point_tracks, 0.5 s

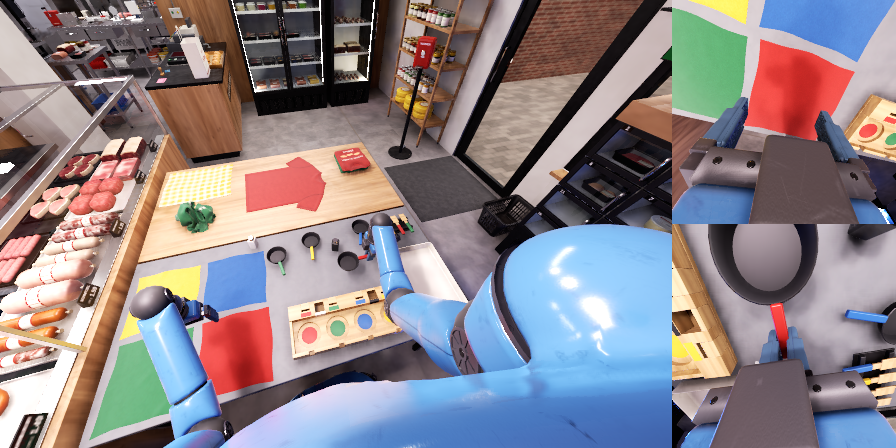R 145 140 982, -8 65 76, -26 -75 61, 13. L -430 309 698, -3 58 82, 93 -28 24, 94. Base. Camera 936, 0 -64 -77
0: (373.9, 238.7, 0.891)
1: (369.4, 258.2, 0.972)
2: (366.7, 251.9, 0.992)
10: (175.8, 312.6, 0.600)
11: (216.1, 315.4, 0.711)
12: (176.7, 329.5, 0.684)
base: (0.000, 0.000, 0.000)

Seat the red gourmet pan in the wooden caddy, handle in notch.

0: (365.0, 254.6, 0.836)
1: (359.4, 272.0, 0.922)
2: (359.4, 267.6, 0.935)
10: (175.7, 312.7, 0.600)
11: (216.1, 315.5, 0.711)
12: (176.7, 329.5, 0.684)
